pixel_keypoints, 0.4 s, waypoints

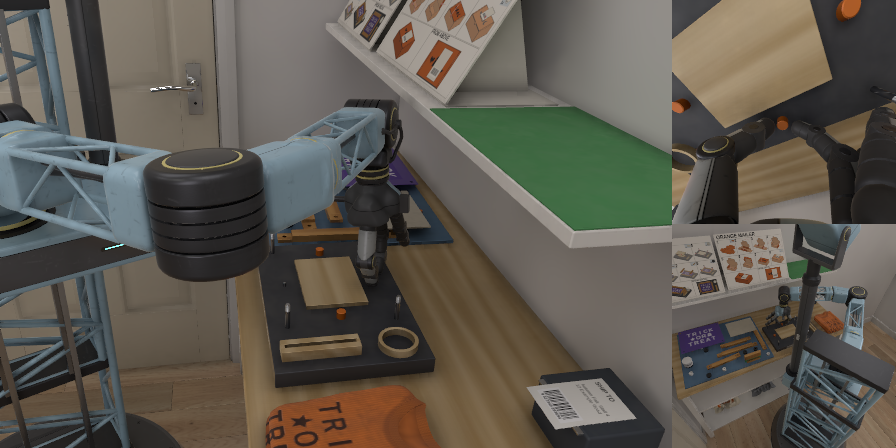R 73 83 1106, 6 91 42, 32 -41 85, 22, tips 0 -25 176, 30 116 165, 0 20 178, -30 116 165. Base. Camera 621, 4 -89 -45

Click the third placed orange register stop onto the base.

R538470491535563497540550492t500502500i500510491m500501500r500510491 B500500500
